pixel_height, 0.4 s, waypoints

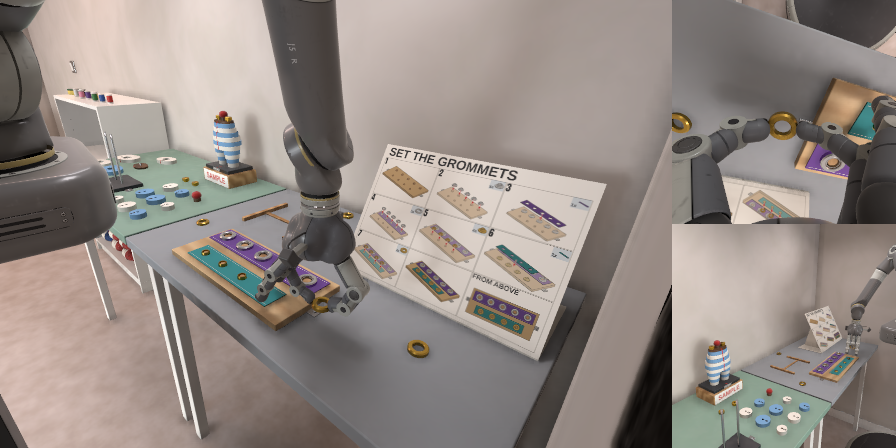R -20 382 506, 0 100 -1, -87 1 49, 28, tips 0 -28 158, 30 107 171, 0 24 160, -30 114 166. Camera 435, 1 41 91, 100 -1 0

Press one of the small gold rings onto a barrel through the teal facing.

R265276053500450501485t500502499i500500499m500497499r500500500
